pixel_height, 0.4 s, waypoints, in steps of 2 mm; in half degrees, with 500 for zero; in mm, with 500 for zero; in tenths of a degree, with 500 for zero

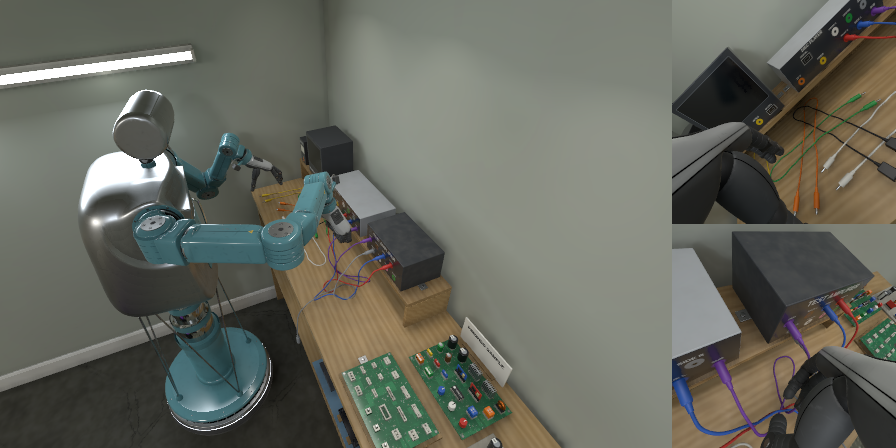R -29 763 898, -18 90 40, 67 42 -62, 11, tips 17 28 106, 17 66 107, 7 43 74. L -314 757 1217, 0 100 0, -92 0 -40, 96, tips 15 12 123, 21 -106 124, 4 -106 125. Base. Camera 1743, -2 62 78, 100 4 0

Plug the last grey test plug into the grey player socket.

R322246492500421501501t500500500i500500500m500500500 L266184493500500500500
